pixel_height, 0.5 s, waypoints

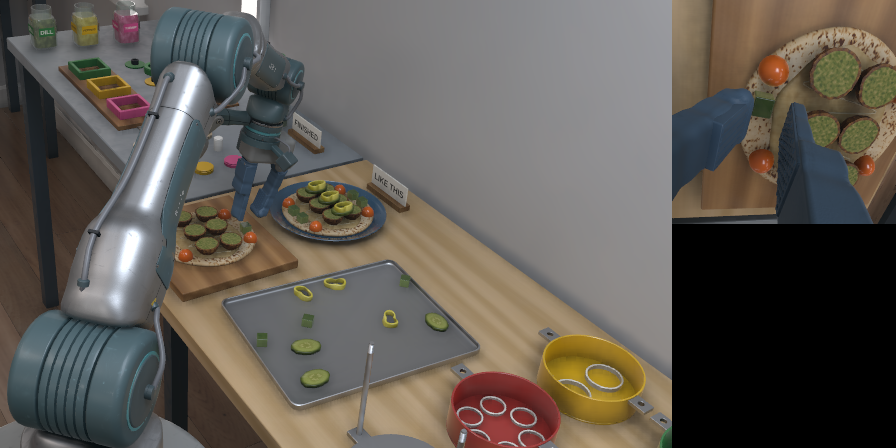R -94 798 1335, -18 98 -11, -85 -21 -48, 23. Base. Camera 868, 5 52 85, 100 -9 0

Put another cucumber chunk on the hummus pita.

R252260091508496487500 B500500500
